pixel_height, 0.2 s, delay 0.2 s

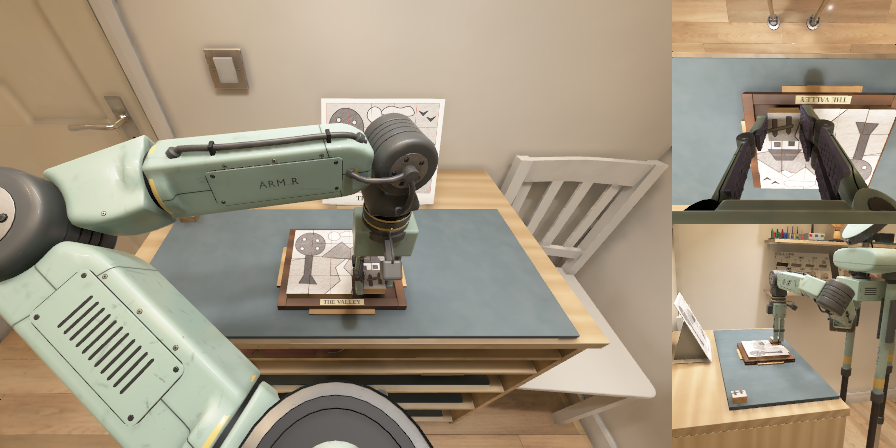R 68 396 263, 0 100 0, -100 0 0, 39. Base. Head 0 45. Camera 467, 0 70 71, 100 0 0

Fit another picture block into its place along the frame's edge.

R372281056500500500492 E500500
